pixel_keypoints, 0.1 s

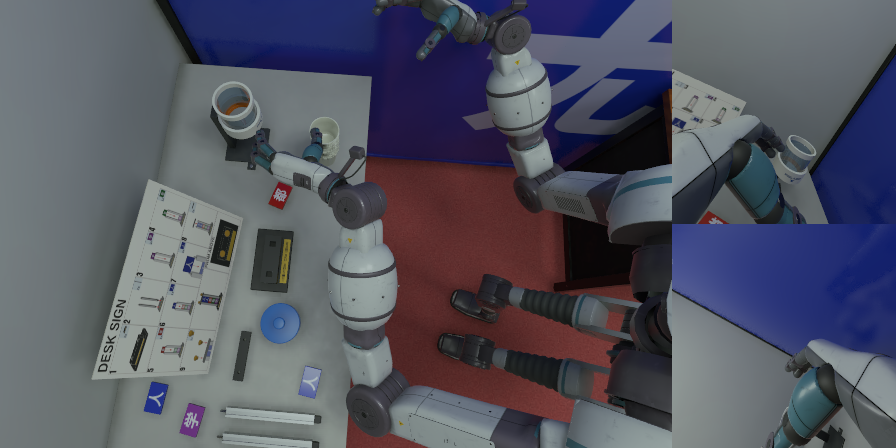R 140 -412 839, -81 53 -25, -58 -80 15, 119, tips 21 -14 152, 30 130 154, 6 130 155. L -107 -196 898, -18 -71 68, 98 -12 13, 101, tips 21 2 153, 30 -119 155, 6 -119 154. Camera 1847, 0 -22 -98

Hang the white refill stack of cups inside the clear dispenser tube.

R607173500585243500546171500 L478430528499381526450378526t500500500i500500500m500500500
